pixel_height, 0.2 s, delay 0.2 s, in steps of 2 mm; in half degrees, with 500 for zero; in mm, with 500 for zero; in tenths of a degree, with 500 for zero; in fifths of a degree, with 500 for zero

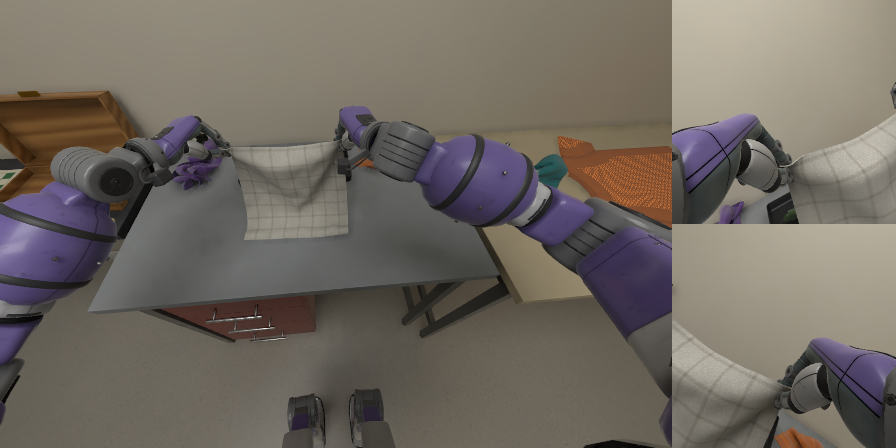R 11 314 443, -25 85 47, -21 -52 83, 0, tips 15 42 125, 24 48 125, 8 52 126, -10 43 55. L -247 314 421, 39 78 49, -6 55 -83, 0, tips 16 -43 124, 23 -51 126, 6 -42 123, -10 -44 55. Base. Head -5 55. Camera 1340, 0 82 57, 100 0 0

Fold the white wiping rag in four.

R339147500500500500500t504531485i495485493m496485491r500499500 L231152500500500500500t502474487i496516493m499509494r500500500
